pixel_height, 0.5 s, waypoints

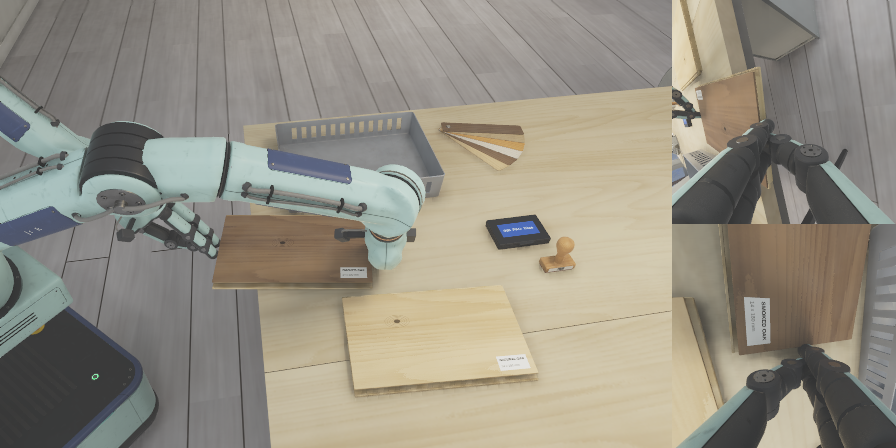R 93 755 673, 4 91 41, 4 -41 91, 0, tips 0 26 171, 15 28 191, -15 30 191. L -270 765 712, 64 77 -1, -77 64 1, 0, tips 0 -21 173, 15 -22 191, -15 -22 191. Camera 777, 0 70 71, 100 -1 0

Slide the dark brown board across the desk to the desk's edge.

R383259015500489502500t500513488i500476496m500490499 L193246010500497500500t500477480i500502500m500504500
